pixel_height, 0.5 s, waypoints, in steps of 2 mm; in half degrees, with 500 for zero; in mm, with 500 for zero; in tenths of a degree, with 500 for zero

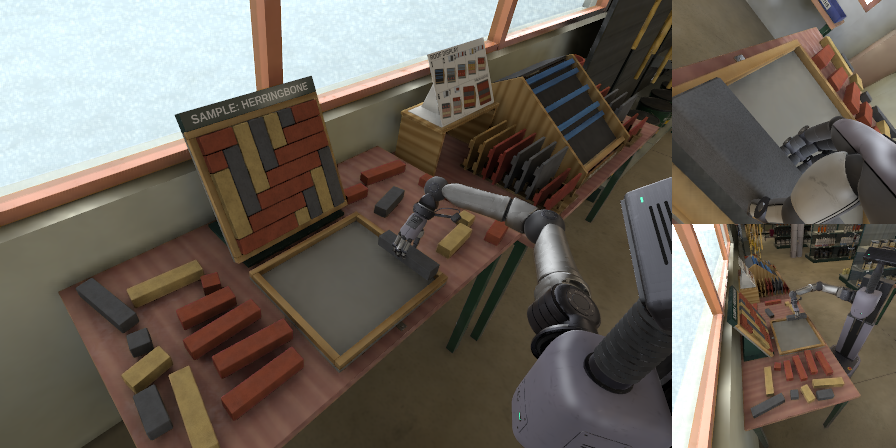R 265 841 843, 1 100 -1, -72 0 -69, 42, tips 12 12 105, 17 67 105, 3 67 105, -11 67 102. Base. Camera 1720, 4 66 75, 100 -6 0

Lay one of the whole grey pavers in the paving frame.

R408256425500500500485t501539485i500477494m501487497r500494499 B500500500
